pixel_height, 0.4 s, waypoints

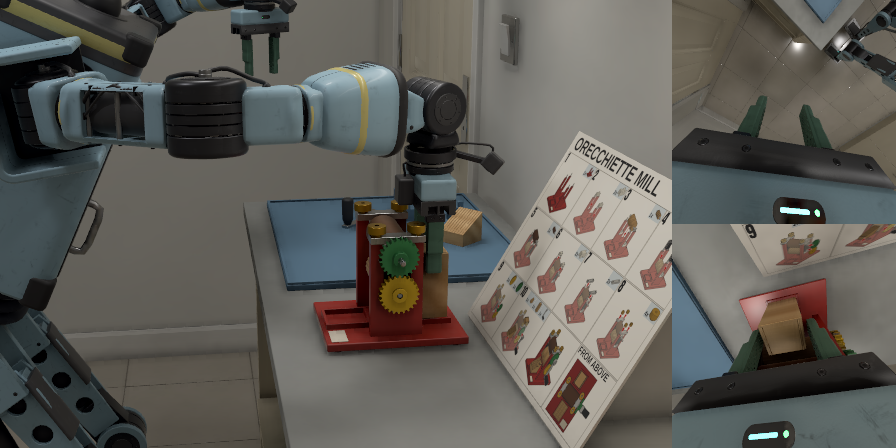R 124 440 1336, 0 100 1, 14 1 -99, 61. L -155 289 2113, 0 100 1, -83 1 -55, 47. Base. Camera 543, 0 28 96, 100 1 0

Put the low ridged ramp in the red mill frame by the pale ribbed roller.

R427219153 L261068253500501501500 B500500500
